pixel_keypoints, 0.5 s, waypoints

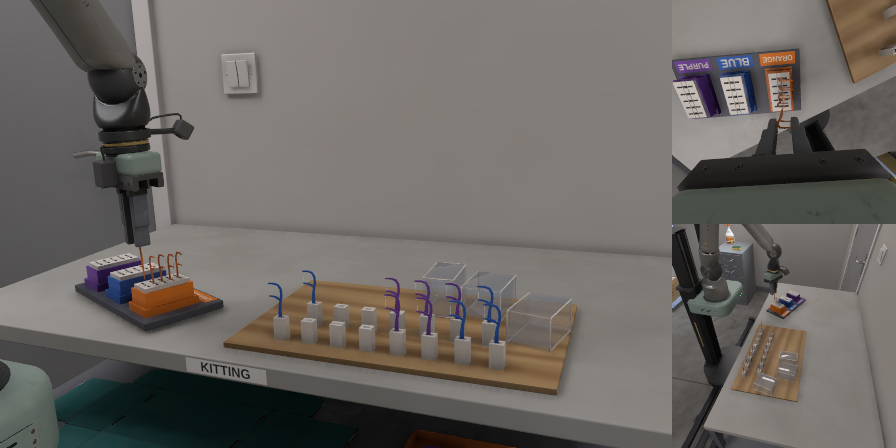R -284 18 970, 6 98 21, 66 12 -74, 19. Base. Camera 359, -5 -97 -23

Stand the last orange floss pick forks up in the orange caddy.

R292394501297516499308521503
